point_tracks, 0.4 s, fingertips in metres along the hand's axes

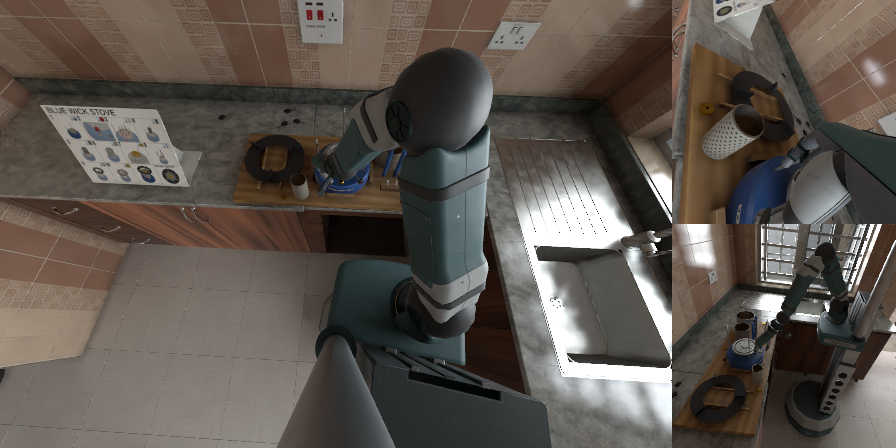R -41 -173 806, 10 26 96, -61 -74 26, 37, tips 15 13 125, 15 86 126, 6 44 74. Base. Head 12 67. Camera 831, 0 -39 -92
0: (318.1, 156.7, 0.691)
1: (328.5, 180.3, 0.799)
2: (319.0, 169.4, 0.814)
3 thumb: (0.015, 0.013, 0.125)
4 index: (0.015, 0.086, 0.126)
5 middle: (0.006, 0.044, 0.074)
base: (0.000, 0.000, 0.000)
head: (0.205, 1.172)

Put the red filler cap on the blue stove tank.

0: (336.3, 161.4, 0.688)
1: (346.5, 180.6, 0.798)
2: (337.9, 171.7, 0.810)
3 thumb: (0.015, 0.018, 0.125)
4 index: (0.015, 0.075, 0.126)
5 middle: (0.006, 0.043, 0.075)
